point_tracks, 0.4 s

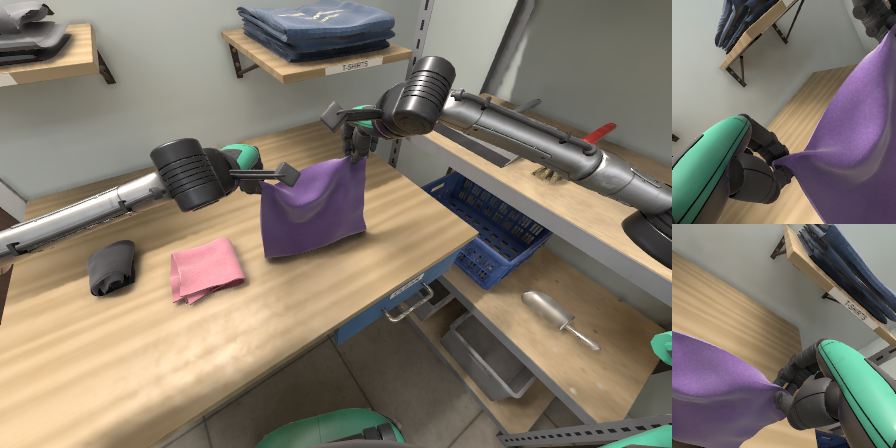R 35 -130 505, -9 51 86, -31 -83 46, 0, tips 15 44 122, 22 59 125, 4 58 125, -12 52 122, -27 55 109. L -154 -69 500, -3 41 91, 4 91 -41, 0, tips 14 -47 121, 19 -61 126, 4 -55 125, -13 -51 122, -28 -53 110. Base. Head -12 42. Camera 1318, 2 -67 -74
0: (364.6, 101.8, 0.402)
1: (354.7, 161.0, 0.500)
2: (351.2, 153.7, 0.510)
3: (0.015, 0.044, 0.122)
4: (0.022, 0.059, 0.125)
5: (0.004, 0.058, 0.125)
6: (-0.012, 0.052, 0.122)
7: (-0.027, 0.055, 0.109)
10: (236.7, 146.1, 0.390)
11: (255.9, 192.3, 0.496)
12: (256.8, 183.6, 0.504)
13: (0.014, -0.047, 0.121)
14: (0.019, -0.061, 0.126)
15: (0.004, -0.055, 0.125)
16: (-0.013, -0.051, 0.122)
17: (-0.028, -0.053, 0.110)
base: (0.000, 0.000, 0.000)
head: (-0.211, 0.734)

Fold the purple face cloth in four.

0: (364.1, 102.1, 0.404)
1: (354.3, 161.0, 0.502)
2: (350.9, 153.9, 0.512)
3: (0.019, 0.069, 0.109)
4: (0.020, 0.041, 0.118)
5: (0.004, 0.050, 0.121)
10: (236.8, 146.2, 0.393)
11: (255.9, 192.3, 0.498)
12: (256.8, 183.5, 0.506)
13: (0.019, -0.070, 0.109)
14: (0.020, -0.038, 0.117)
15: (0.004, -0.047, 0.121)
head: (-0.212, 0.734)
